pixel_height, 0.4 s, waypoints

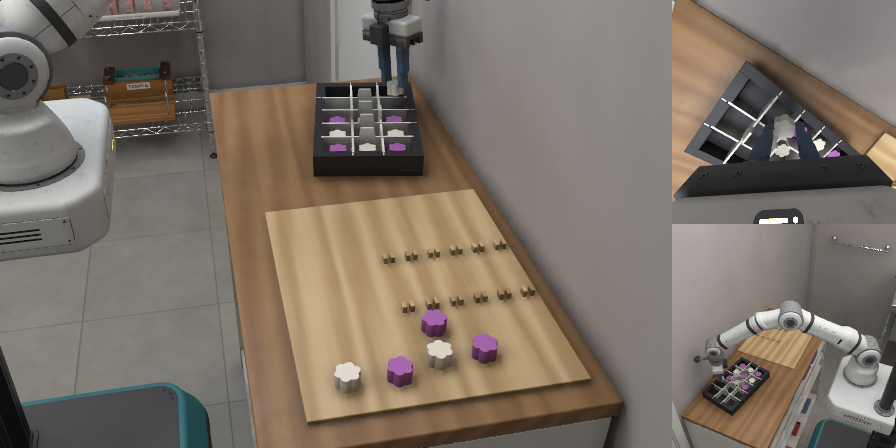R 107 626 1377, 8 99 -9, 70 -12 -71, 31. Base. Camera 723, -1 57 82, 100 1 0

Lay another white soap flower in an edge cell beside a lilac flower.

R393080091501499500496 B500500500
